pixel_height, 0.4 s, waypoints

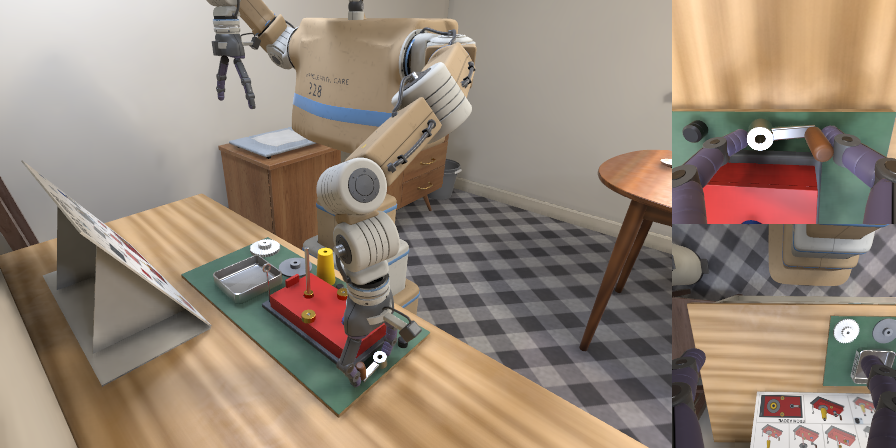R -251 184 1021, 0 100 0, 68 0 -73, 126, tips 0 -74 146, 0 74 147. L 56 493 458, 7 100 6, -70 10 -71, 58, tips 0 39 146, 0 -36 147. Base. Camera 522, 0 47 88, 100 0 0

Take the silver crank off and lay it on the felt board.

R235098339i500500500 L371362029500500500515t500506500i500492500 B500500500
